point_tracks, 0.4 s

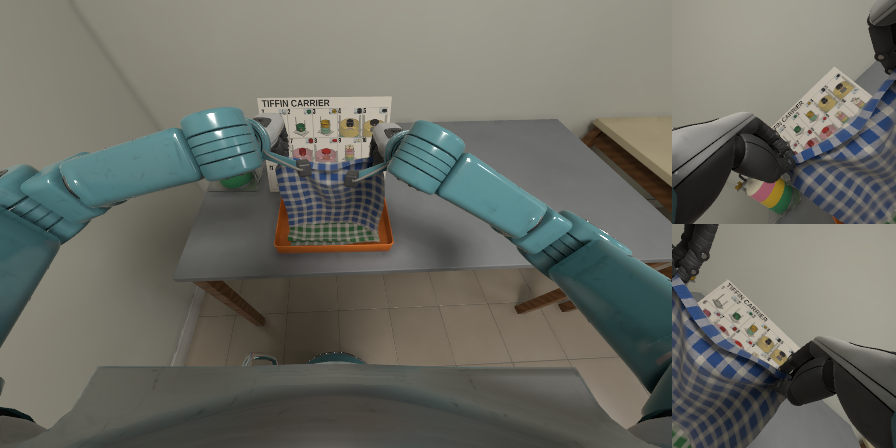R 90 -130 487, 0 26 97, -1 -97 26, 0, tips 17 49 121, 23 56 126, 4 50 123. L -114 -140 470, -1 26 97, 1 97 -26, 0, tips 17 -47 122, 22 -58 127, 5 -49 123. Base. Head 0 55. Camera 612, 0 -57 -82
0: (389.4, 125.9, 0.371)
1: (376.6, 167.4, 0.484)
2: (376.1, 159.2, 0.489)
3: (0.017, 0.049, 0.121)
4: (0.023, 0.056, 0.126)
5: (0.004, 0.050, 0.123)
10: (263.4, 114.9, 0.354)
11: (280.5, 160.5, 0.468)
12: (281.0, 152.0, 0.473)
13: (0.017, -0.047, 0.122)
14: (0.022, -0.058, 0.127)
15: (0.005, -0.049, 0.123)
base: (0.000, 0.000, 0.000)
head: (0.001, 0.961)

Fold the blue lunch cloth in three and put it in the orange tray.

0: (387.7, 135.6, 0.380)
1: (375.6, 174.1, 0.493)
2: (375.0, 166.0, 0.498)
3: (0.019, 0.069, 0.111)
4: (0.019, 0.035, 0.116)
5: (0.005, 0.044, 0.120)
10: (264.3, 124.7, 0.362)
11: (280.9, 167.3, 0.475)
12: (281.4, 158.9, 0.480)
13: (0.019, -0.069, 0.110)
14: (0.019, -0.034, 0.115)
15: (0.005, -0.044, 0.121)
head: (0.001, 0.960)
